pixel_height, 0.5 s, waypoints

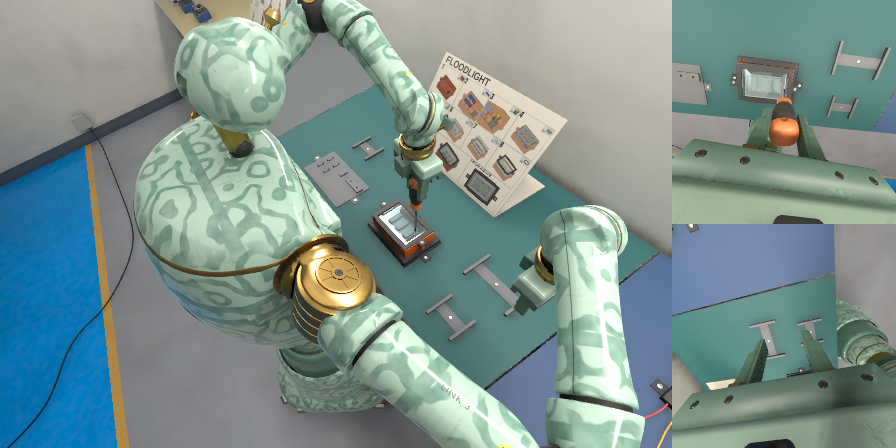R 246 624 238, 0 100 1, -86 0 -52, 48. L 77 608 507, 0 100 0, 42 0 -91, 33. Base. Camera 855, -14 81 57, 98 18 0

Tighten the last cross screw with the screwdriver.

R533298231 L424195243499439500490 B500500500
